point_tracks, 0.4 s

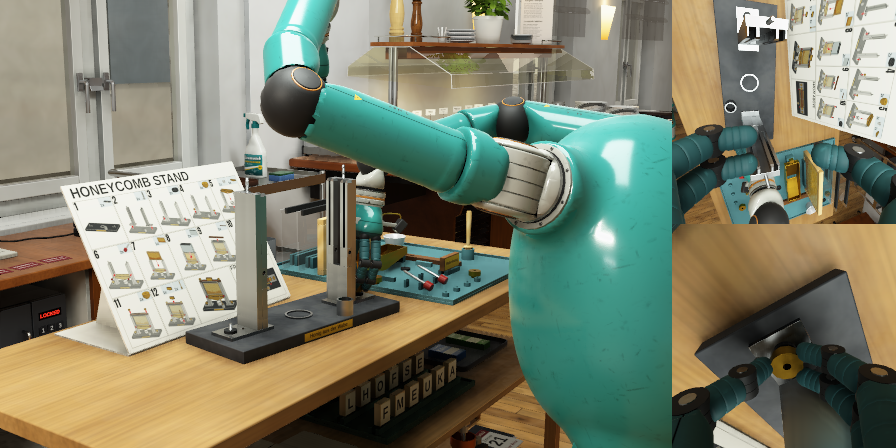R 41 110 1658, -15 99 4, 37 9 -92, 18, tips 0 -17 144, 12 18 146, -12 17 146. L -71 -170 1463, -19 88 43, -69 -43 58, 38, tips 0 28 129, 12 -27 131, -12 -27 131. Base. Camera 480, 0 -98 -19
0: (365.4, 218.3, 1.653)
1: (352.3, 278.8, 1.675)
2: (360.2, 281.8, 1.640)
3: (0.000, -0.017, 0.144)
4: (0.012, 0.018, 0.146)
5: (-0.012, 0.017, 0.146)
10: (305.8, 53.7, 1.412)
11: (281.8, 116.2, 1.480)
12: (304.8, 128.7, 1.447)
13: (0.000, 0.028, 0.129)
14: (0.012, -0.027, 0.131)
15: (-0.012, -0.027, 0.131)
base: (0.000, 0.000, 0.000)

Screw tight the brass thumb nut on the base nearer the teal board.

0: (365.2, 218.5, 1.653)
1: (348.8, 278.7, 1.673)
2: (363.7, 282.4, 1.640)
3: (0.000, -0.020, 0.144)
4: (0.012, 0.020, 0.146)
5: (-0.012, 0.019, 0.145)
10: (305.7, 54.2, 1.413)
11: (281.9, 116.7, 1.480)
12: (304.8, 129.1, 1.447)
